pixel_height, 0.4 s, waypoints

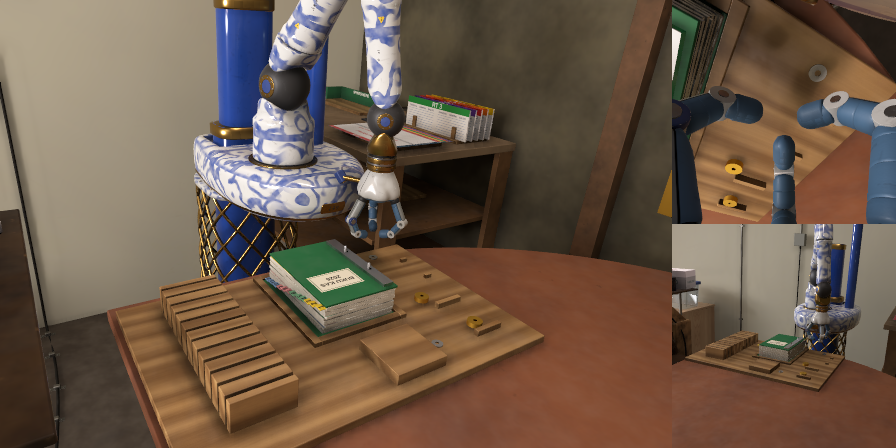R 108 438 980, -1 100 -1, 85 1 52, 28, tips 0 -26 132, 17 10 130, -17 10 130. Base. Camera 524, 2 39 92, 100 -6 0

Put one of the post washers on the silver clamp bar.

R374236078501500500501t500503500i502501502m498501502 B500500500
